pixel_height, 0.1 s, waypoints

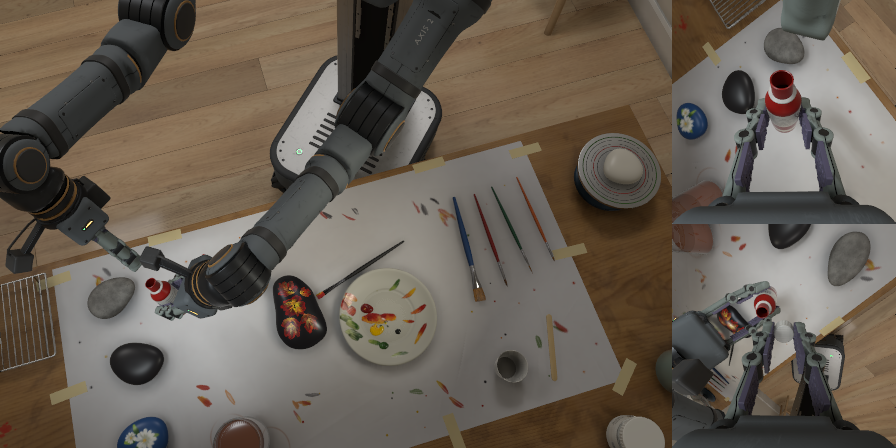R -319 791 212, 26 94 -22, -76 34 55, 22. L -270 875 163, -61 79 2, 25 17 95, 33. Camera 983, -1 95 31, 100 1 0

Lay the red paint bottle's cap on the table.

R132240160514530490492 L208304119499482504492
